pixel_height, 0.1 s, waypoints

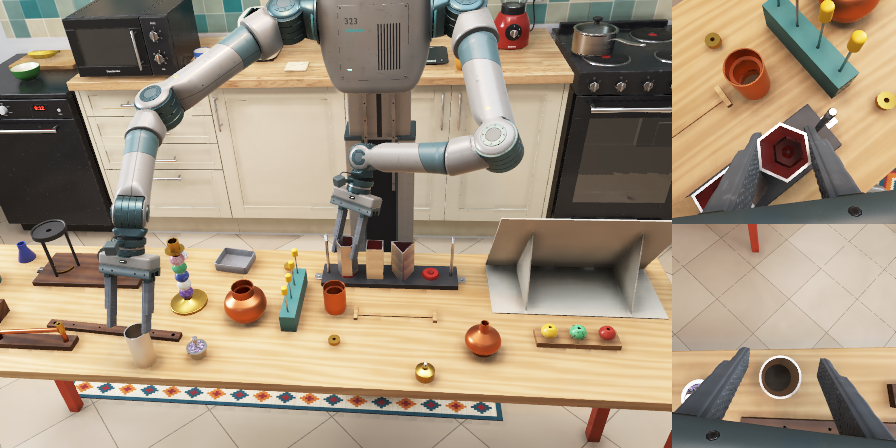R -529 917 950, -12 89 -44, -96 0 27, 80. L -33 950 1227, -26 90 -35, -81 0 59, 48. Base. Camera 1049, -3 57 82, 100 6 0

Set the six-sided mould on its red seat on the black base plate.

R128323132500500500500 L344254088500500501490 B500500500
